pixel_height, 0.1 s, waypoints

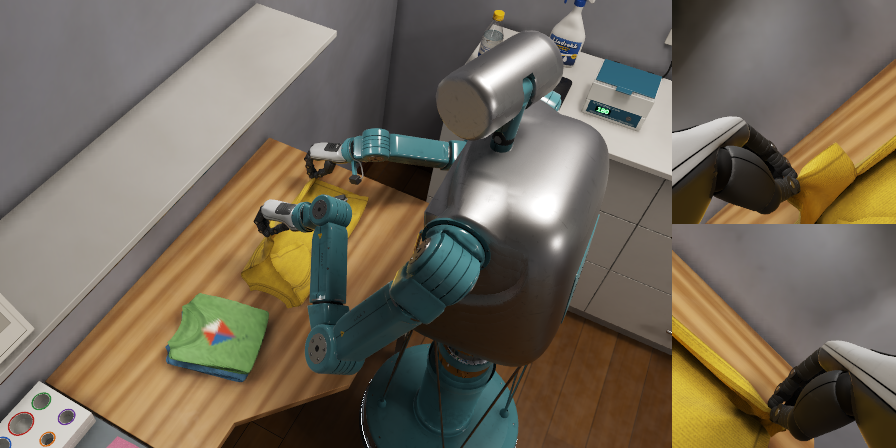R -9 1225 1201, -25 96 12, -87 -28 41, 0, tips 13 44 122, 21 52 125, 4 53 124. L -106 1163 952, -25 96 11, 87 27 -41, 0, tips 17 -46 122, 20 -58 126, 5 -51 123. Base. Camera 1272, 3 76 64, 100 -4 0

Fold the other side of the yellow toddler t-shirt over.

R317175045503501507500t506528485i498480489m501490494 L281239096498499498500t502474486i500524489m500507496 B500500500
